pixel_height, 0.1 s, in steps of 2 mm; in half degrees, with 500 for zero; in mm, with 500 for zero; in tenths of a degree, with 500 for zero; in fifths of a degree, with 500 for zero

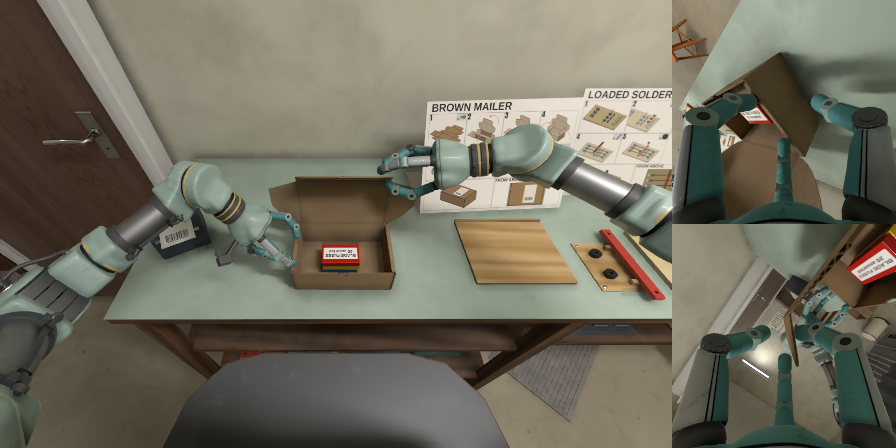R 104 364 458, -91 34 22, -17 16 -97, 34, tips 0 -26 146, 21 9 145, -22 14 146. L -115 533 389, 57 82 -1, -82 57 2, 70, tips 0 43 147, 37 -21 146, -37 -21 147. Base. Head 0 49. Camera 1461, 0 75 66, 100 0 0

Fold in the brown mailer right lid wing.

R387170549488504503499t500500500i499502501m500499500 L285252458499500503501t500499500i503511500m495507500 B500500500
